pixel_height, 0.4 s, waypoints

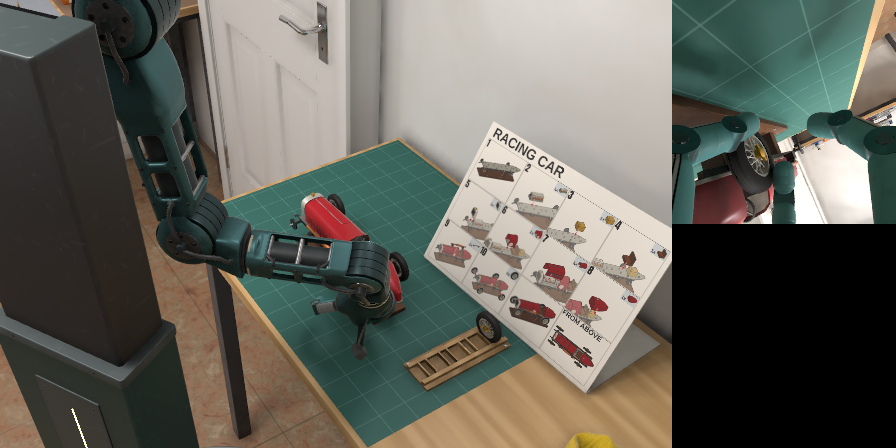R -14 933 968, -41 62 67, -71 -68 19, 44, tips 0 -31 153, 26 15 153, -26 15 153. Base. Camera 997, -1 62 78, 100 2 0

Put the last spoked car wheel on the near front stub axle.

R334295063500500500501t500500499i500501500m500501500 B500500500
